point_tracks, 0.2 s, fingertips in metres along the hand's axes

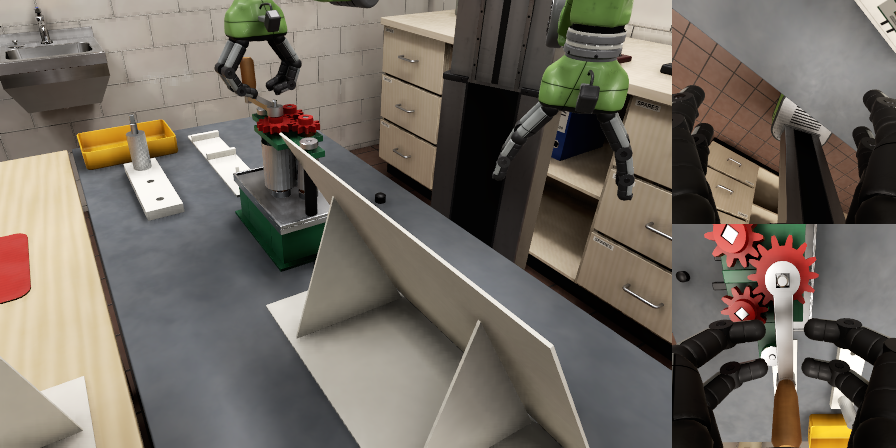R -122 -215 839, 4 88 48, -87 26 -41, 28, tips 18 -21 131, 18 23 130, -18 22 131, -18 -22 131. L 290 -64 650, 1 85 52, -93 -19 33, 126, tips 18 74 147, 18 -74 147, -18 -74 147, -18 74 147. Base. Camera 1345, -1 -85 -52
0: (253.5, 17.0, 0.782)
1: (275.0, 92.1, 0.849)
2: (248.3, 96.5, 0.830)
3 thumb: (0.018, -0.021, 0.131)
4 index: (0.018, 0.023, 0.130)
5 middle: (-0.018, 0.022, 0.131)
6 ring: (-0.018, -0.022, 0.131)
10: (583.3, 80.1, 0.587)
11: (501.4, 164.4, 0.673)
12: (622.9, 182.6, 0.626)
13 thumb: (0.018, 0.074, 0.147)
14 index: (0.018, -0.074, 0.147)
15 middle: (-0.018, -0.074, 0.147)
16 ring: (-0.018, 0.074, 0.147)
base: (0.000, 0.000, 0.000)

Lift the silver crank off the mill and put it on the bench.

0: (254.2, 29.5, 0.794)
1: (274.5, 103.2, 0.858)
2: (250.4, 107.3, 0.840)
3 thumb: (0.018, -0.021, 0.130)
4 index: (0.018, 0.019, 0.129)
5 middle: (-0.018, 0.019, 0.129)
6 ring: (-0.018, -0.019, 0.130)
10: (583.1, 79.8, 0.587)
11: (501.3, 164.1, 0.674)
12: (622.7, 182.3, 0.626)
